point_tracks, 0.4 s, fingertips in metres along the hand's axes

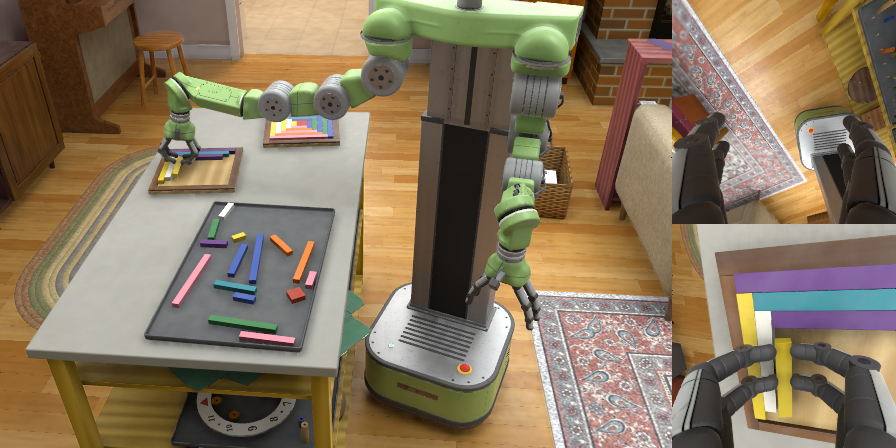R -499 -198 2091, -15 82 56, 99 11 10, 12, tips 18 -14 129, 18 14 130, -18 14 130, -18 -14 130. L 380 191 1499, 2 83 56, -80 -32 50, 126, tips 18 74 147, 18 -74 147, -18 -74 147, -18 74 147. Base. Camera 1848, -2 -82 -57
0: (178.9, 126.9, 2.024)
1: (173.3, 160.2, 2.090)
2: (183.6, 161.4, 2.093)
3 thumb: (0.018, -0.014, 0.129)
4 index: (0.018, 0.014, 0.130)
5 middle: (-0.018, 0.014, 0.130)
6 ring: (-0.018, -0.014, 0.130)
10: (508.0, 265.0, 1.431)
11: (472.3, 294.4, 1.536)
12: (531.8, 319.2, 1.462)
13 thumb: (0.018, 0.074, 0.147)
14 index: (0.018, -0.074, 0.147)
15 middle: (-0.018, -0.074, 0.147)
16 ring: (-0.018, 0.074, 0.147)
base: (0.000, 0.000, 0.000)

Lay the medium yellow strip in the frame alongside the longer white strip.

0: (178.5, 127.8, 2.031)
1: (174.8, 161.1, 2.097)
2: (181.1, 161.9, 2.099)
3 thumb: (0.018, -0.011, 0.127)
4 index: (0.018, 0.007, 0.126)
5 middle: (-0.018, 0.006, 0.126)
6 ring: (-0.018, -0.006, 0.125)
10: (508.1, 265.1, 1.431)
11: (472.3, 294.4, 1.536)
12: (531.8, 319.2, 1.462)
